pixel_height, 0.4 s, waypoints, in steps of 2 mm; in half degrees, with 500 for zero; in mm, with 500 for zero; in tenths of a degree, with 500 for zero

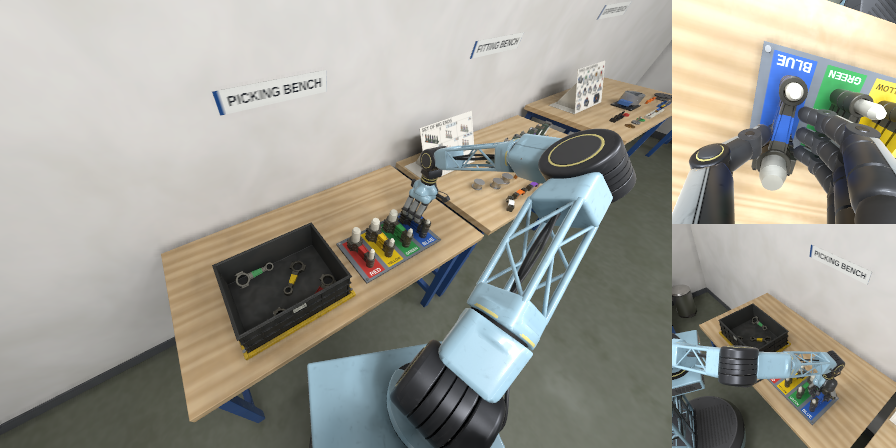R 362 782 785, -1 100 -2, -74 -2 -68, 33, tips 0 -29 176, 30 26 178, 0 27 178, -30 26 178. Base. Camera 1669, 0 73 68, 100 0 0

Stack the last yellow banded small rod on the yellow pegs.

R419203473500500500501t500500500i500500500m500501500r500502500 B500500500
